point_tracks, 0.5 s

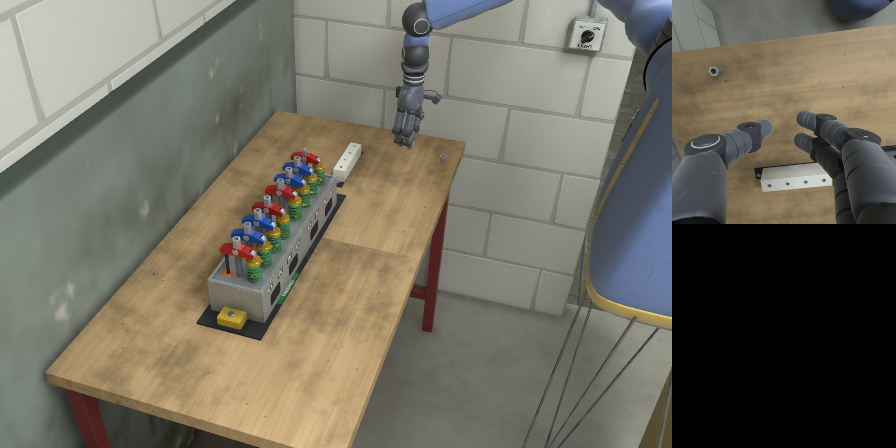R 216 -255 2068, -1 81 59, -49 51 -71, 28, tips 0 -26 177, 15 25 178, -15 24 178. Base. Camera 1162, 0 -80 -60
0: (411.0, 99.7, 1.998)
1: (411.4, 133.3, 2.085)
2: (404.7, 140.2, 2.051)
3: (0.000, -0.026, 0.177)
4: (0.015, 0.025, 0.178)
5: (-0.015, 0.024, 0.178)
base: (0.000, 0.000, 0.000)

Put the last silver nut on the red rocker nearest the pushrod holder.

0: (438.3, 104.4, 2.080)
1: (434.5, 136.0, 2.170)
2: (435.1, 143.7, 2.131)
